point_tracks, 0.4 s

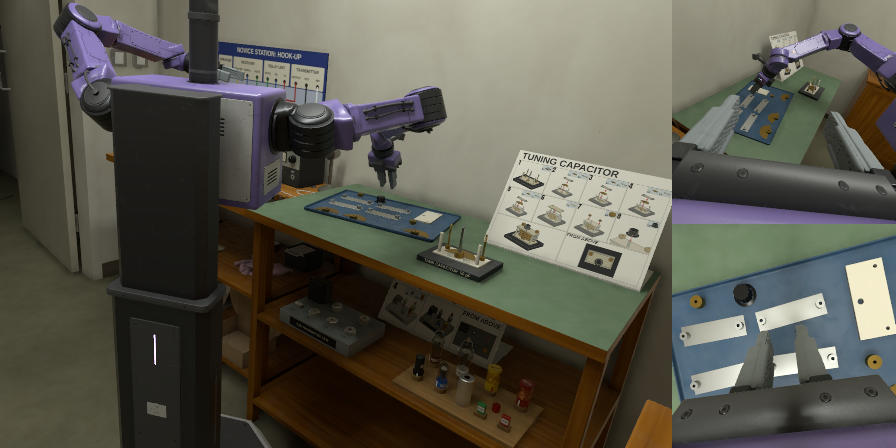R 171 -135 1698, 18 71 68, 84 24 -48, 27. L -318 -457 1601, 93 33 -14, -24 30 -92, 94. Base. Camera 511, 9 -94 -32
0: (382.8, 152.3, 1.617)
1: (380.8, 180.4, 1.709)
2: (393.6, 183.3, 1.687)
10: (197.5, 63.8, 1.617)
11: (224.1, 75.8, 1.548)
12: (239.8, 74.5, 1.653)
base: (0.000, 0.000, 0.000)

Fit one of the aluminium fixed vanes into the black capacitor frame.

0: (378.6, 158.9, 1.679)
1: (375.1, 184.9, 1.773)
2: (387.8, 187.6, 1.755)
10: (197.5, 63.8, 1.617)
11: (224.1, 75.8, 1.548)
12: (239.9, 74.5, 1.653)
